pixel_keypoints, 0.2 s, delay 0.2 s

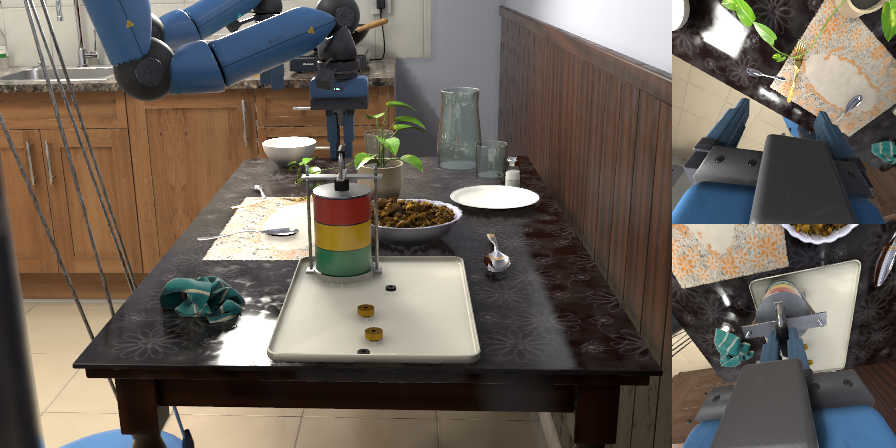R 9 -127 1414, 4 95 30, 100 -1 -8, 15. L -148 -329 1909, 3 96 29, 32 27 -91, 94. Base. Camera 525, -3 -96 -29

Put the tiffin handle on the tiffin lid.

R502283500490389501520388500 L433207500 B500500500
